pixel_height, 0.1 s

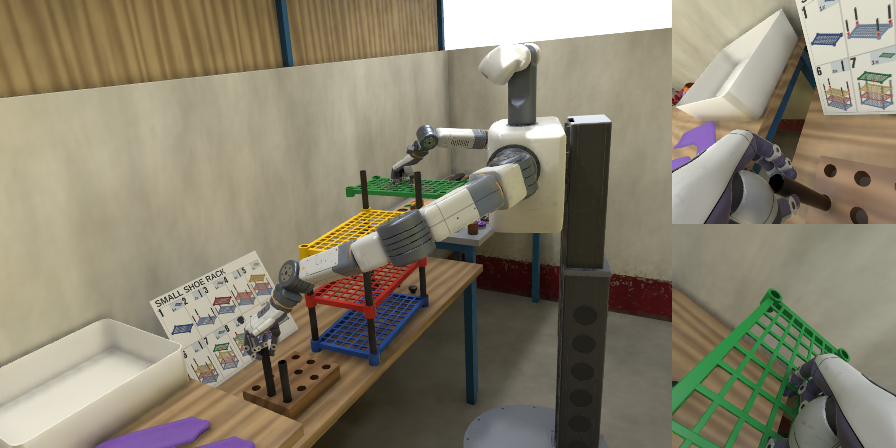R 212 496 1959, 0 100 0, -82 0 58, 32, tips 15 13 124, 16 76 125, 6 45 62, -10 43 56, -22 42 51. L -246 680 1151, 0 100 0, 99 0 17, 14, tips 15 -32 124, 24 -60 126, 6 -61 125, -10 -40 63, -21 -39 57. Base. Camera 848, -3 30 95, 100 10 0

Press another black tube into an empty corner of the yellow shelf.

R402187353500500500485t501517498i501484497m500500500r500500500l501500501 L264330219501508499486t502484495i498509497m500506497r500500497l501500498 B500500500
